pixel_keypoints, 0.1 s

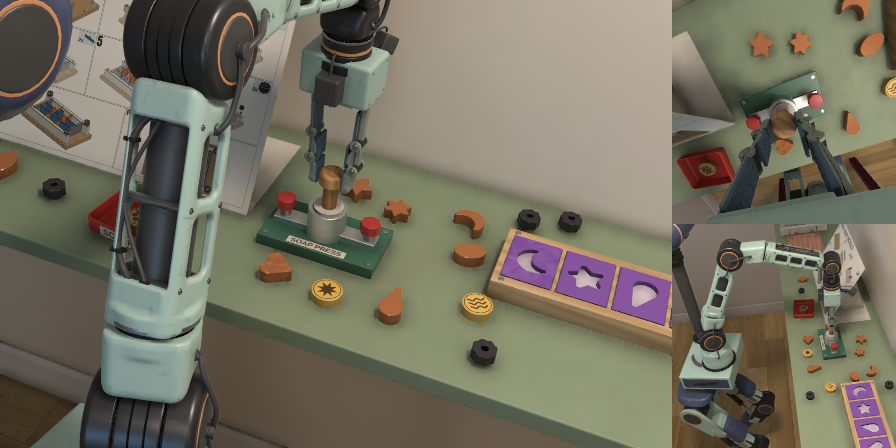R -4 -73 1278, -9 78 62, 89 34 -30, 35. Camera 1794, 9 -78 -62

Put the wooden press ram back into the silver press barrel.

R504309503489420499502427506
